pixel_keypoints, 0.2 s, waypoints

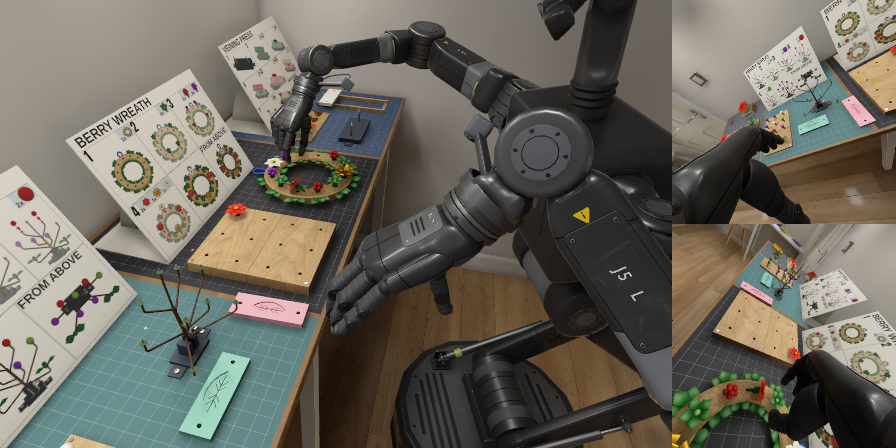R -99 -171 1074, -4 79 62, -54 50 -68, 23, tips 15 20 124, 16 74 125, 6 43 74, -10 40 66, -21 39 59. L 61 90 482, -2 80 60, 100 -1 4, 96, tips 15 12 123, 21 -106 124, 4 -106 125, -13 -107 122, -28 -104 102. Base. Camera 633, 2 -80 -61

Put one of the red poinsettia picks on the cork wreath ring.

R467341492466401498458416489t500500501i500499501m500500500r499500500l501500501 L566491499 B499500500
